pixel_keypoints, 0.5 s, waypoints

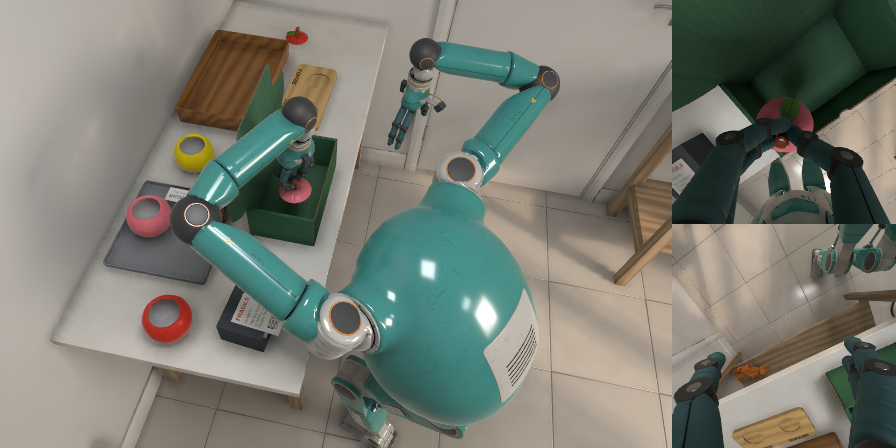R 198 -262 1413, -3 56 83, -61 64 -46, 126, tips 0 -75 146, 12 74 147, -12 74 147. L -101 -108 1268, -12 49 87, 79 -48 38, 1, tips 0 11 145, 12 -1 143, -12 -14 147. Base. Camera 1968, 3 -56 -82

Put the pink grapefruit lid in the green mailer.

R579302500587331500557376500 L472373549469413545465418546t500492497i500501499m500513495 B500500500
